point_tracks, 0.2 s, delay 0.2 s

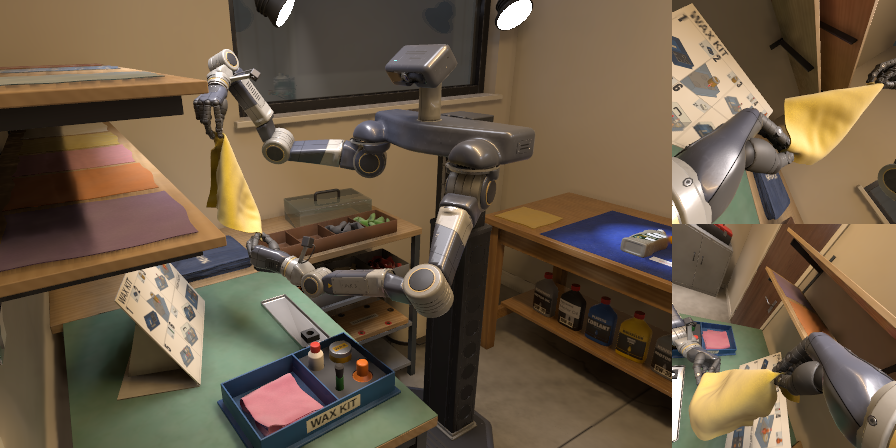R -323 -245 1283, 1 99 12, -11 12 -99, 0, tips 15 39 126, 25 50 126, 2 49 126, -10 43 56, -22 42 51. L -214 34 1320, -31 -52 79, 94 -5 34, 0, tips 15 -38 125, 24 -49 125, 6 -50 125, -10 -43 56, -22 -42 51. Base. Camera 1576, -3 -94 -35
0: (214.5, 87.4, 1.268)
1: (217.4, 133.0, 1.292)
2: (214.8, 132.5, 1.273)
3: (0.015, 0.039, 0.126)
4: (0.025, 0.050, 0.126)
5: (0.002, 0.049, 0.126)
6: (-0.010, 0.043, 0.056)
7: (-0.022, 0.042, 0.051)
10: (266.8, 260.2, 1.225)
11: (261.9, 234.9, 1.323)
12: (254.7, 235.3, 1.317)
13: (0.015, -0.038, 0.125)
14: (0.024, -0.049, 0.125)
15: (0.006, -0.050, 0.125)
16: (-0.010, -0.043, 0.056)
17: (-0.022, -0.042, 0.051)
base: (0.000, 0.000, 0.000)

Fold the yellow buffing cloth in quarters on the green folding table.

0: (216.5, 92.3, 1.279)
1: (219.2, 137.5, 1.305)
2: (216.2, 137.1, 1.285)
3: (0.018, 0.066, 0.115)
4: (0.020, 0.038, 0.121)
5: (0.005, 0.038, 0.120)
6: (-0.011, 0.043, 0.056)
7: (-0.021, 0.041, 0.051)
10: (271.5, 255.7, 1.196)
11: (265.3, 236.5, 1.303)
12: (258.1, 236.6, 1.295)
13: (0.017, -0.056, 0.118)
14: (0.021, -0.040, 0.121)
15: (0.006, -0.042, 0.121)
17: (-0.021, -0.042, 0.051)
